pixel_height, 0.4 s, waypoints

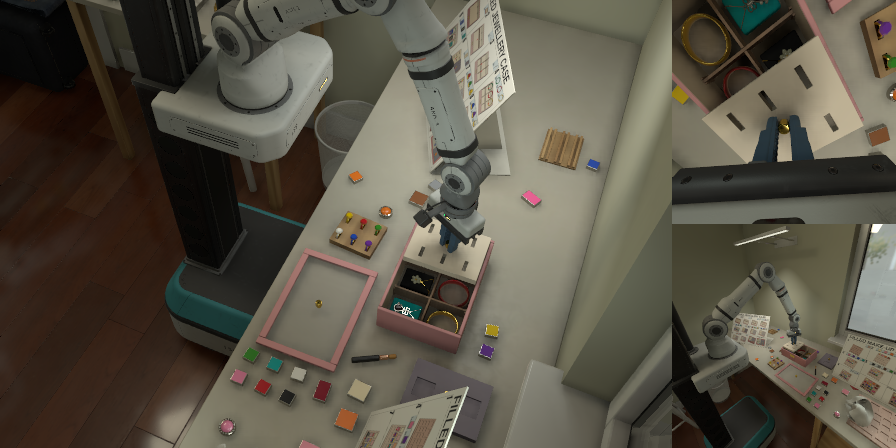R 225 1173 829, -1 100 0, -62 -1 79, 13. Base. Camera 1279, 0 80 60, 100 0 0

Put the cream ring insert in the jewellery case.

R446245101501500500487 B500500500
